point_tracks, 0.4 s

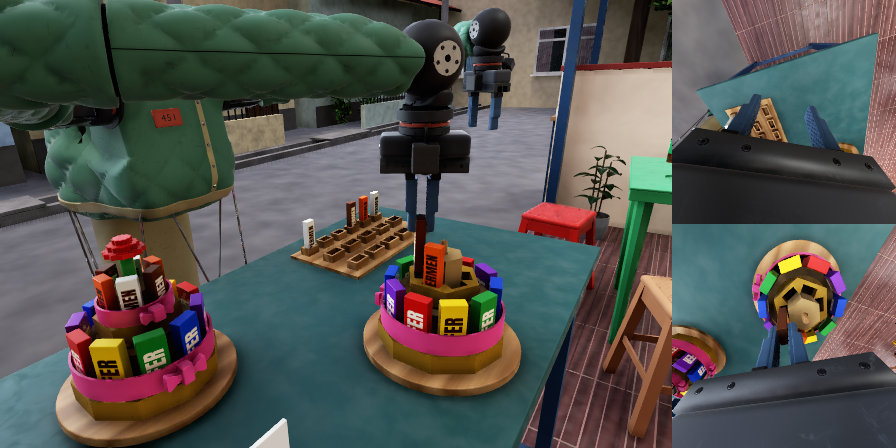R 117 -3 569, 4 94 34, 99 1 -13, 13. L 357 -245 1003, 4 94 34, 38 30 -88, 62. Base. Camera 391, -4 -94 -34
0: (423.0, 132.6, 0.528)
1: (407.7, 220.5, 0.571)
2: (432.0, 220.7, 0.567)
10: (485.8, 69.8, 0.962)
11: (493.7, 123.8, 0.967)
12: (470.4, 120.9, 1.039)
base: (0.000, 0.000, 0.000)

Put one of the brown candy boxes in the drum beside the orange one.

0: (424.5, 135.4, 0.528)
1: (410.7, 223.0, 0.571)
2: (431.5, 223.3, 0.567)
10: (485.8, 69.8, 0.962)
11: (493.8, 123.8, 0.967)
12: (470.4, 120.9, 1.039)
